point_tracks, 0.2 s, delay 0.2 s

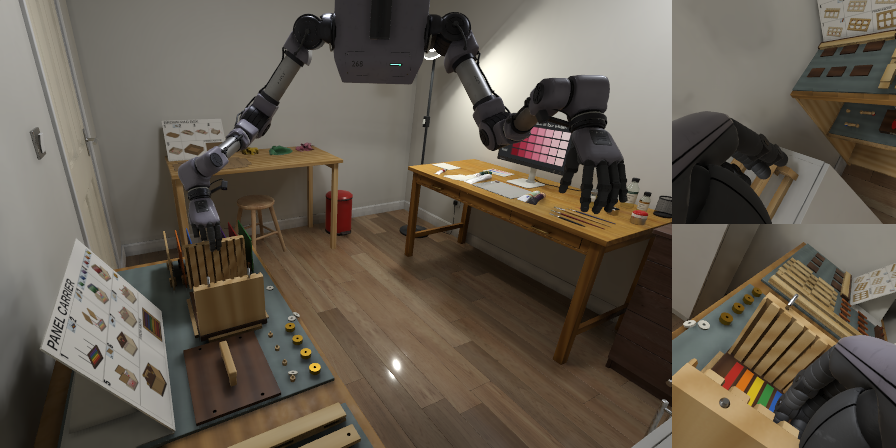R -360 60 1091, 0 92 39, 45 35 -82, 18, tips 15 30 124, 22 63 125, 5 63 125, -12 43 55, -28 40 51. L 498 -57 763, -2 92 39, 10 -39 92, 96, tips 15 12 123, 26 -105 124, 5 -106 125, -16 -106 122, -40 -102 103. Base. Camera 669, 2 -92 -39
0: (208.2, 205.3, 1.044)
1: (212.4, 240.9, 1.106)
2: (214.7, 246.0, 1.075)
3: (0.015, 0.030, 0.124)
4: (0.022, 0.063, 0.125)
5: (0.005, 0.063, 0.125)
6: (-0.012, 0.043, 0.055)
7: (-0.028, 0.040, 0.051)
10: (592.4, 137.0, 0.717)
11: (562.3, 187.3, 0.817)
12: (590.3, 205.2, 0.710)
13: (0.015, 0.012, 0.123)
14: (0.026, -0.105, 0.124)
15: (0.005, -0.106, 0.125)
16: (-0.016, -0.106, 0.122)
17: (-0.040, -0.102, 0.103)
base: (0.000, 0.000, 0.000)

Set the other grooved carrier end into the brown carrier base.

0: (209.1, 213.5, 1.054)
1: (213.5, 249.3, 1.110)
2: (214.9, 252.5, 1.091)
3: (0.019, 0.063, 0.109)
4: (0.020, 0.044, 0.118)
5: (0.005, 0.047, 0.117)
7: (-0.027, 0.040, 0.051)
10: (592.4, 137.0, 0.716)
11: (562.3, 187.3, 0.816)
12: (590.3, 205.2, 0.710)
